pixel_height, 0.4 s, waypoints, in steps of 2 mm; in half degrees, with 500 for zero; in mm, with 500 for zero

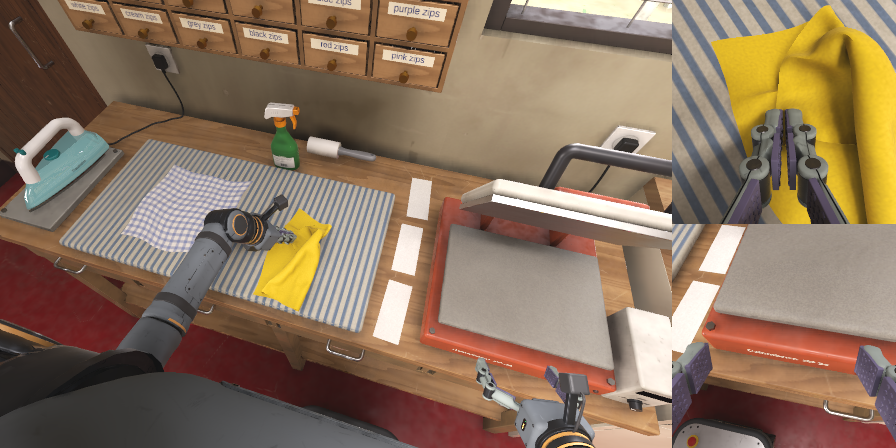R 306 620 123, 5 61 79, 99 4 -10, 106. L -123 741 462, 41 82 40, 66 4 -75, 2. Camera 1589, 0 83 56, 100 0 0

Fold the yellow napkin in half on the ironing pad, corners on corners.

R513366485500500500500 L290225444498505498503
